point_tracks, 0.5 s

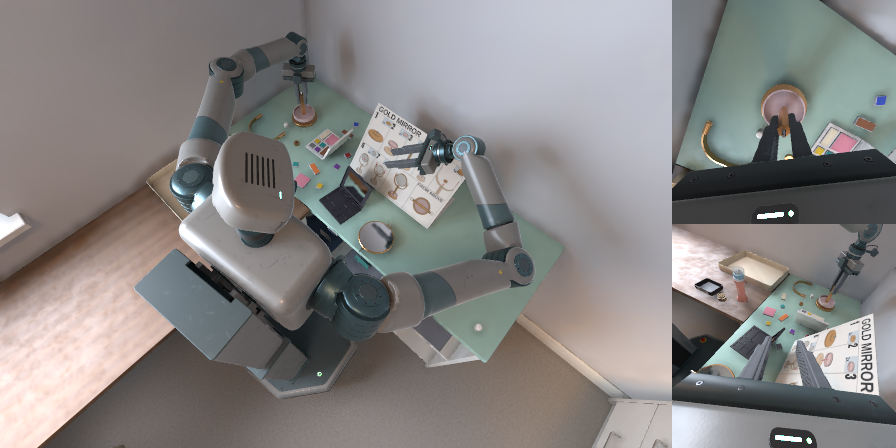R 191 -222 1066, -71 -5 71, 42 -83 36, 45. L -150 -551 1401, 0 45 89, 99 10 -5, 18. Base. Camera 1110, 0 -45 -89
0: (423.4, 153.5, 0.981)
1: (388.0, 164.8, 1.054)
2: (394.7, 150.1, 1.077)
10: (298.6, 76.1, 1.293)
11: (305.6, 99.8, 1.400)
12: (297.2, 99.1, 1.402)
base: (0.000, 0.000, 0.000)

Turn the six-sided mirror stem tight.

0: (423.4, 153.6, 0.981)
1: (387.9, 164.9, 1.054)
2: (394.7, 150.3, 1.078)
10: (298.7, 76.2, 1.294)
11: (302.0, 101.5, 1.396)
12: (301.0, 97.2, 1.407)
